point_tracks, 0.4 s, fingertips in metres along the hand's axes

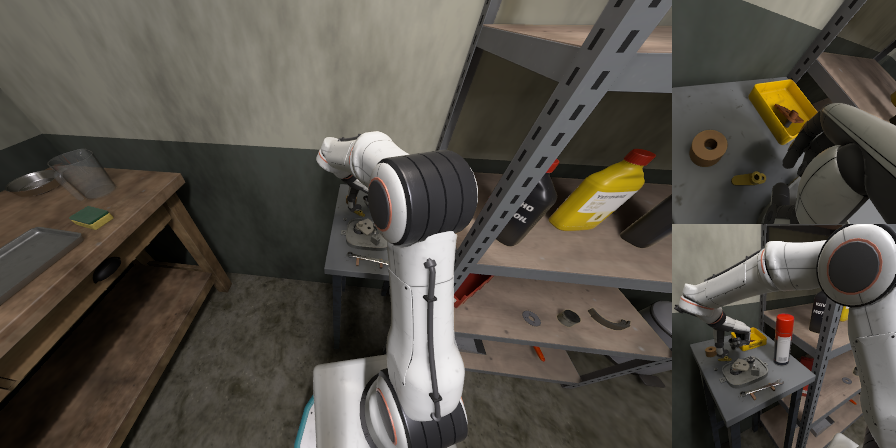R 109 -58 863, -1 71 70, 93 -25 27, 11, tips 24 43 154, 25 90 156, 9 62 105, -14 57 94, -30 55 84. Base. Camera 616, 0 -71 -70
0: (366.6, 181.7, 0.779)
1: (359.6, 208.9, 0.859)
2: (366.9, 207.0, 0.867)
3 thumb: (0.024, 0.043, 0.154)
4 index: (0.025, 0.090, 0.156)
5 middle: (0.009, 0.062, 0.105)
6 ring: (-0.014, 0.057, 0.094)
7 little: (-0.030, 0.055, 0.084)
base: (0.000, 0.000, 0.000)

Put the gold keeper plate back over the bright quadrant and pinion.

0: (363.9, 180.6, 0.793)
1: (357.6, 207.1, 0.874)
2: (364.0, 205.4, 0.882)
3 thumb: (0.024, 0.045, 0.154)
4 index: (0.025, 0.086, 0.156)
5 middle: (0.009, 0.062, 0.106)
6 ring: (-0.014, 0.057, 0.093)
7 little: (-0.030, 0.055, 0.083)
